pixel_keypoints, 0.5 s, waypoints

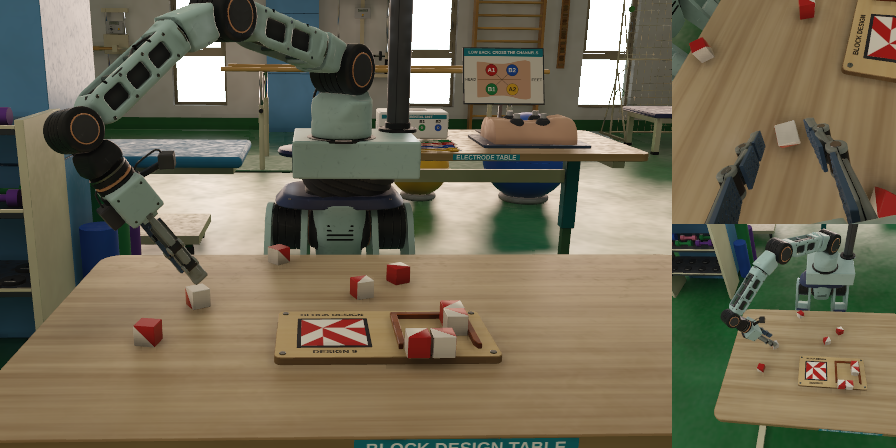R -245 67 1186, 48 72 50, 53 22 -82, 56. Base. Camera 446, 1 -97 -26

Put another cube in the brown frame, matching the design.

R307522508343589508360609508
